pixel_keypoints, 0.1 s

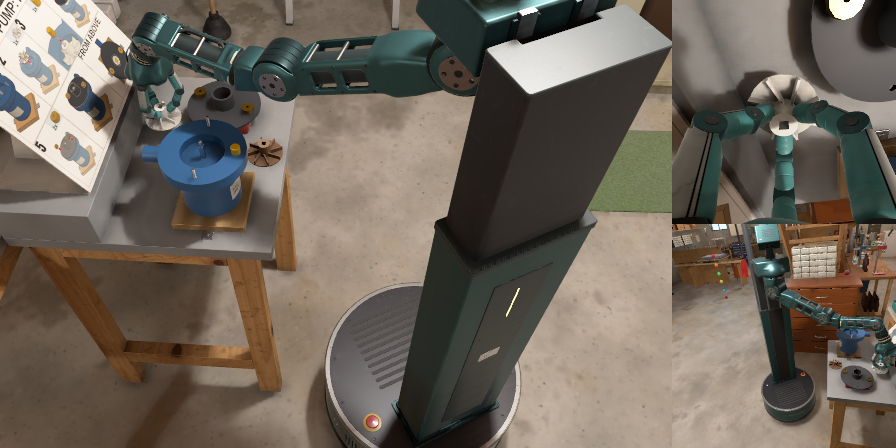R -389 -258 1397, 0 59 80, 69 58 -43, 21, tips 0 -19 151, 16 9 152, -16 9 152. Base. Camera 1050, 0 -59 -81

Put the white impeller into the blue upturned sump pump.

R310248486320309485326319490t500512495i485492492m515492492 B500500500
